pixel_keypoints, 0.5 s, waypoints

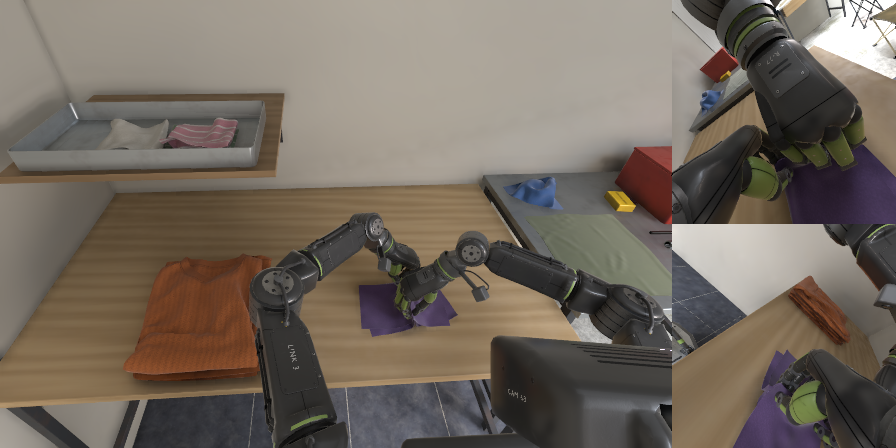R 190 216 883, -2 75 66, -99 8 -12, 0, tips 16 44 122, 21 60 126, 4 59 125, -13 53 122, -28 54 109. L 173 159 951, -1 78 63, -99 9 -13, 0, tips 17 -45 121, 21 -60 125, 4 -59 125, -13 -55 121, -28 -57 109. Base. Camera 777, 1 -76 -65

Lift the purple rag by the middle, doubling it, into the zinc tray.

R585576488578624489574624490t502521490i499482493m500492496r500500499l500501500 L571531489561582490568581490t502480490i499518493m501507497r500499500l500499500 B500500500
